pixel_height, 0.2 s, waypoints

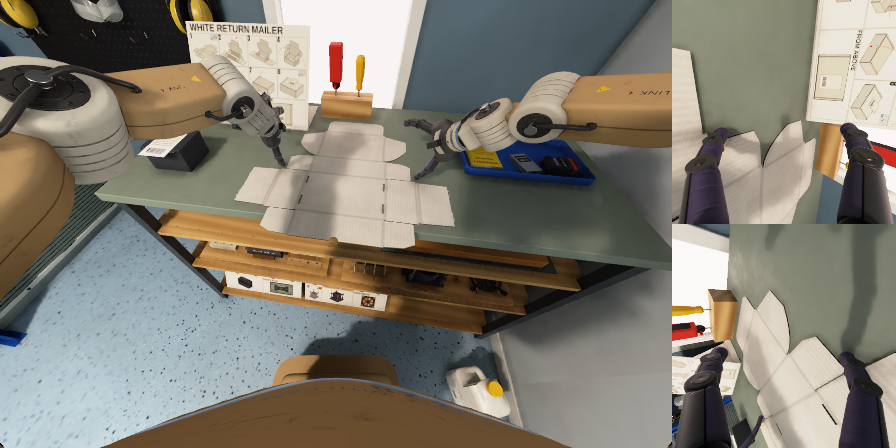R 215 363 543, -30 67 68, 26 75 -61, 126, tips 0 -74 146, 0 74 147. L -161 362 608, 1 67 74, 1 -74 67, 126, tips 0 75 146, 0 -74 147. Base. Head 0 52. Camera 433, 0 79 62, 100 0 0

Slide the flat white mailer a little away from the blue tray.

R412151065t500500500i500500500 L281138065500500500500 B500499500
